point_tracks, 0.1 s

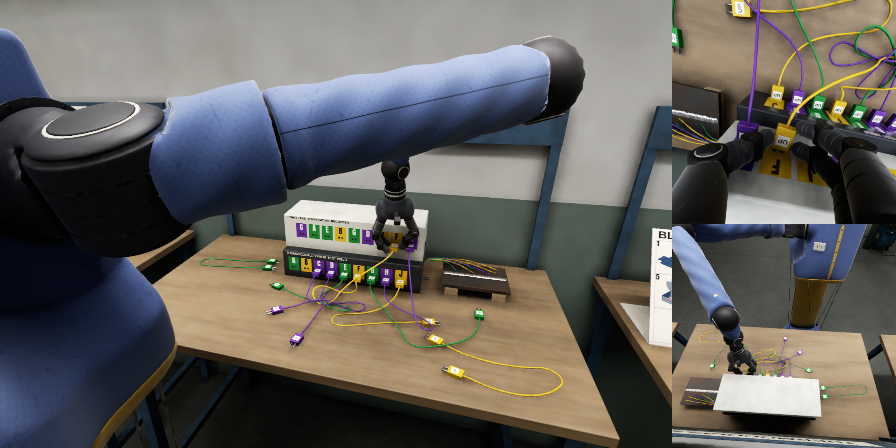R 181 63 1155, 8 81 58, -99 1 13, 24, tips 0 -23 176, 15 25 178, -15 21 177. Base. Camera 667, -2 -92 -38
0: (393.8, 211.2, 1.085)
1: (400.6, 243.3, 1.152)
2: (386.3, 243.2, 1.158)
3: (0.000, -0.023, 0.176)
4: (0.015, 0.025, 0.178)
5: (-0.015, 0.021, 0.177)
base: (0.000, 0.000, 0.000)

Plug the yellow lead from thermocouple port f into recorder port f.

0: (393.1, 216.3, 1.073)
1: (400.1, 245.3, 1.150)
2: (386.1, 246.0, 1.154)
3: (0.000, -0.023, 0.175)
4: (0.015, 0.021, 0.177)
5: (-0.015, 0.018, 0.177)
